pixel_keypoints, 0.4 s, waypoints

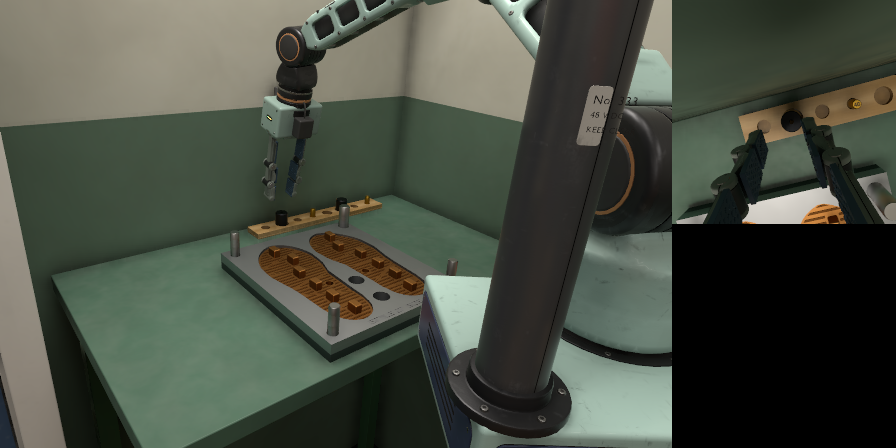R -111 -75 1015, -18 83 53, 79 -20 59, 38. Base. Camera 1284, 5 -92 -39

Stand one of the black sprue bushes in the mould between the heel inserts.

R455377519434461519459453518
